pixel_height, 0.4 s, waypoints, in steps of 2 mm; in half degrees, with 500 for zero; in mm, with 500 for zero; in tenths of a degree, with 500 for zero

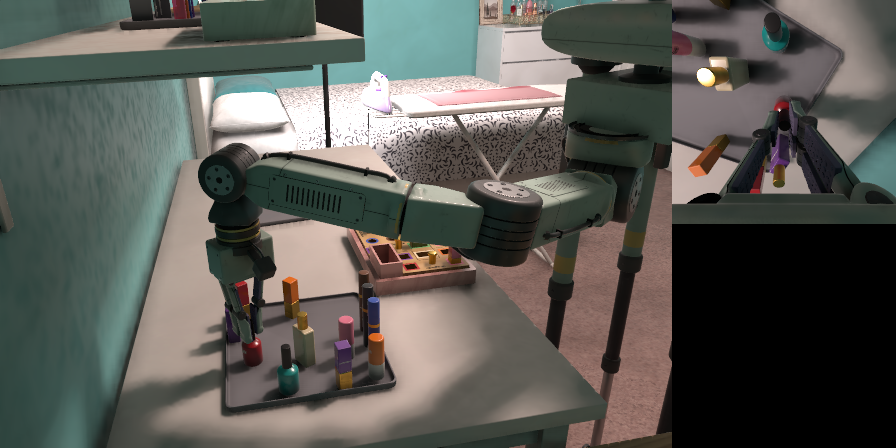R -153 471 719, 0 100 0, -81 0 -59, 12. Base. Camera 1344, -2 39 92, 100 4 0

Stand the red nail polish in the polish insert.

R248312446500500500495 B500500500
